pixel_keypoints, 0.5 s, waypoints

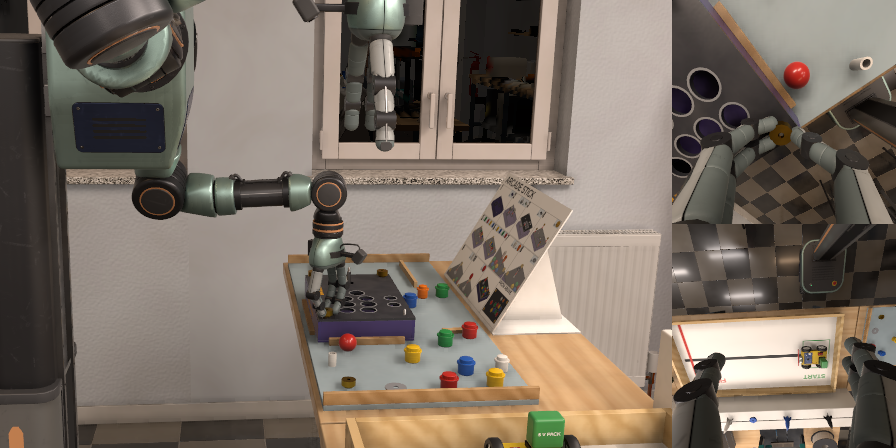R 37 -101 924, -3 97 23, -12 -23 96, 126, tips 0 -75 146, 12 74 147, -12 74 147. L -20 165 1764, -3 97 23, -55 18 -82, 13, tips 0 15 144, 12 -15 145, -12 -15 146. Base. Camera 649, 2 -97 -23

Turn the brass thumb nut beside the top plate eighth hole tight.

R539172501547366501525339501 L490535501483622509494623493t500469482i500523489m500525488 B501500500
